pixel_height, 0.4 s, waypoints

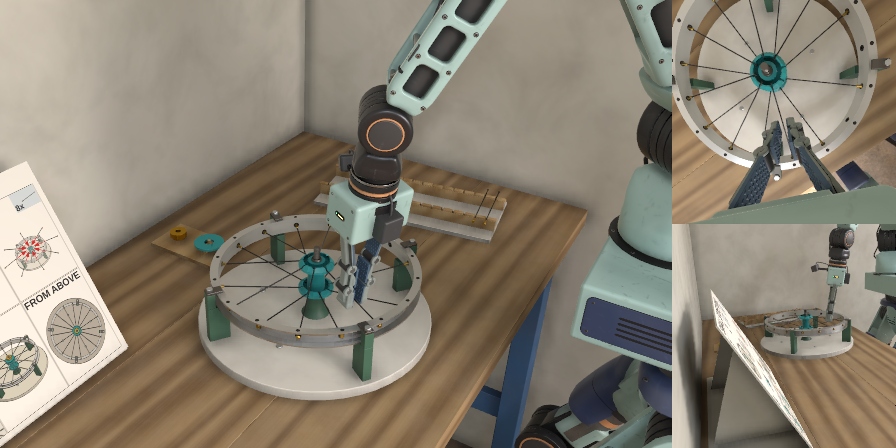R 44 644 893, -9 99 13, 80 0 60, 12. Base. Camera 752, 2 51 86, 100 -3 0

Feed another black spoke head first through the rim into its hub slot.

R361277125499504501500 B500500500
